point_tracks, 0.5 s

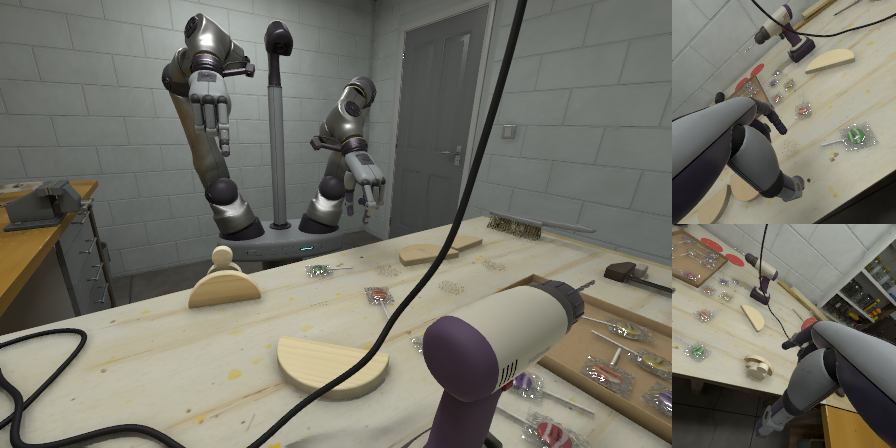R -236 -159 614, -2 95 32, 28 31 -91, 72, tips 17 -12 136, 28 115 137, 5 37 99, -11 30 88. L 57 -19 710, -2 94 33, -47 -30 83, 38, tips 17 -9 135, 26 -89 129, 5 -37 99, -11 -31 88. Camera 327, 2 -95 -32
0: (213.8, 81.7, 0.576)
1: (221.7, 144.2, 0.656)
2: (218.4, 147.7, 0.573)
3: (0.017, -0.012, 0.136)
4: (0.028, 0.115, 0.137)
5: (0.005, 0.037, 0.099)
6: (-0.011, 0.030, 0.088)
10: (361.9, 164.1, 0.671)
11: (352.8, 211.8, 0.734)
12: (366.0, 218.6, 0.686)
13: (0.017, -0.009, 0.135)
14: (0.026, -0.089, 0.129)
15: (0.005, -0.037, 0.099)
16: (-0.011, -0.031, 0.088)

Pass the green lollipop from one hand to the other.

0: (213.7, 81.7, 0.576)
1: (221.6, 144.2, 0.656)
2: (218.4, 147.7, 0.572)
3: (0.016, -0.012, 0.136)
5: (0.005, 0.036, 0.099)
10: (355.4, 203.9, 0.648)
11: (349.2, 252.1, 0.698)
12: (357.2, 256.7, 0.676)
13: (0.017, -0.030, 0.113)
14: (0.026, -0.073, 0.115)
